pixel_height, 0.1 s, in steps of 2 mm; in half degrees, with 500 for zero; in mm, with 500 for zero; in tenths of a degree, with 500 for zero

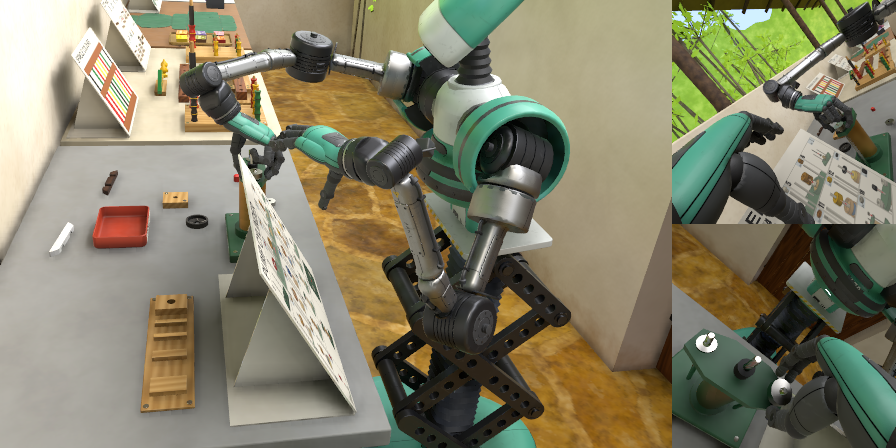R -130 528 1228, 1 100 -3, 97 -1 25, 36, tips 15 21 124, 23 72 125, 6 72 125, -10 40 66, -21 39 60. L -20 419 982, -40 80 45, 53 60 -60, 96, tips 15 12 123, 21 -106 124, 4 -106 125, -13 -107 122, -28 -104 102. Base. Camera 1536, 3 46 89, 100 -7 0

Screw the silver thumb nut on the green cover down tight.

R255170505502461501501t499500500m500500500r500500500l500500499 L306172559500500500500 B500500500
